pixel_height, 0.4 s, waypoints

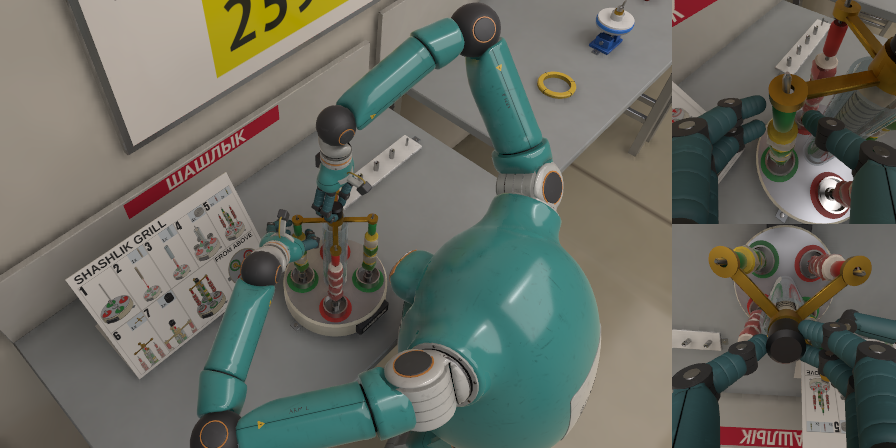R 0 992 785, 0 100 1, -61 0 -79, 22, tips 0 -20 145, 12 19 146, -12 18 147. L -84 1065 776, 22 57 79, 96 0 -26, 30, tips 0 24 145, 12 -23 147, -12 -23 147. Base. Camera 1334, 0 80 60, 100 0 0

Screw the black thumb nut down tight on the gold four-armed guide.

R336207342500492499502t500498500i500502500m500502500 L296230270501501499488t500493500i500507500m500507500 B500500500
